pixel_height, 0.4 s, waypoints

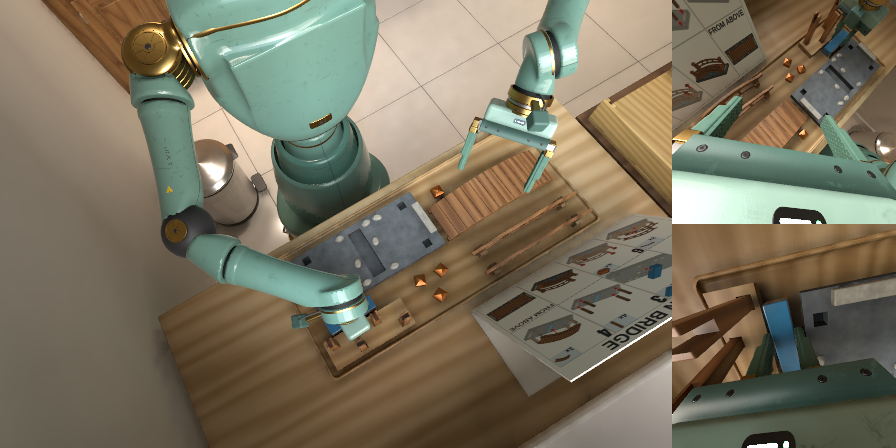R -73 887 101, -4 100 -3, -53 1 85, 30. L 214 710 333, -26 79 -56, -91 1 42, 110. Base. Camera 923, -10 94 33, 99 11 0

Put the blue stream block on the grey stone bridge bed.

R345312068500500501470 L494172214500500500500 B500500500
